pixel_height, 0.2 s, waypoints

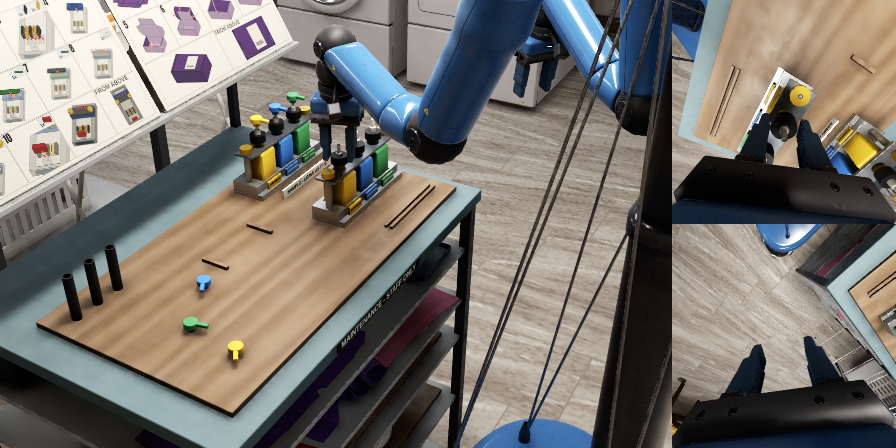R 387 736 1670, -6 99 15, -92 1 -40, 53. L -18 796 1508, 0 100 0, -97 0 23, 38. Base. Camera 941, -2 54 84, 100 3 0

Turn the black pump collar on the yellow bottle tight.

R531086205 L338153145500442500500 B500500500
